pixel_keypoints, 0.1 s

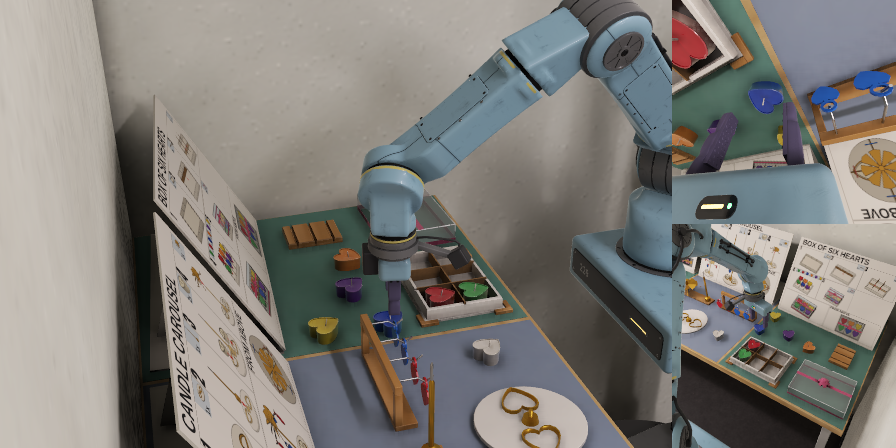R 83 114 1261, 4 89 46, 1 46 -89, 56. Camera 745, -4 -89 -46

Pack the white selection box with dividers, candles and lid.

R554517502553607501557650501
